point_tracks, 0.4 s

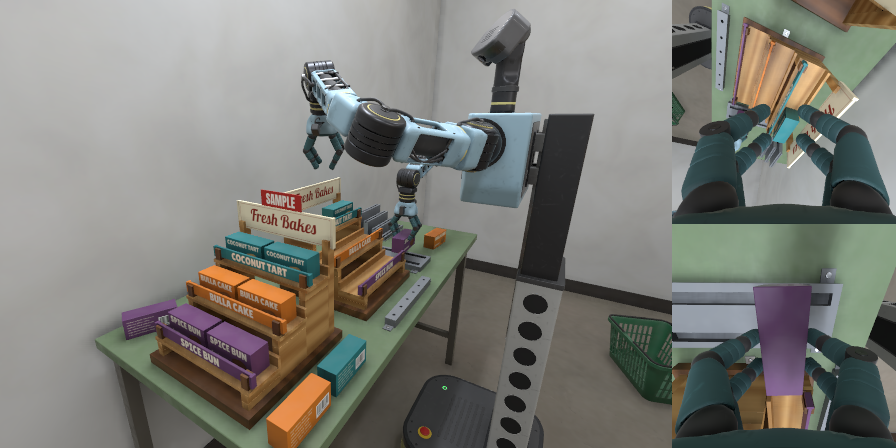R 264 41 1303, -1 96 30, 85 16 -51, 42, tips 18 -29 130, 19 29 131, -19 29 131, -19 -29 131. L -30 -172 932, 5 85 52, -98 -6 18, 28, tips 19 22 131, 19 -22 131, -19 -22 131, -19 22 131. Base. Camera 532, 0 -95 -31
0: (405.5, 203.5, 1.267)
1: (395.8, 232.2, 1.319)
2: (411.0, 235.1, 1.287)
3: (0.018, -0.029, 0.130)
4: (0.019, 0.029, 0.131)
5: (-0.019, 0.029, 0.131)
6: (-0.019, -0.029, 0.131)
10: (321.3, 117.0, 0.869)
11: (316.0, 160.7, 0.937)
12: (332.7, 161.2, 0.928)
13: (0.019, 0.022, 0.131)
14: (0.019, -0.022, 0.131)
15: (-0.019, -0.022, 0.131)
16: (-0.019, 0.022, 0.131)
base: (0.000, 0.000, 0.000)

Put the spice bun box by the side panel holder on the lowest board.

0: (402.5, 188.6, 1.173)
1: (394.2, 220.5, 1.220)
2: (406.5, 222.6, 1.196)
3: (0.018, -0.021, 0.129)
4: (0.019, 0.014, 0.127)
5: (-0.019, 0.014, 0.127)
6: (-0.019, -0.015, 0.127)
10: (321.4, 116.9, 0.869)
11: (316.1, 160.7, 0.937)
12: (332.7, 161.1, 0.928)
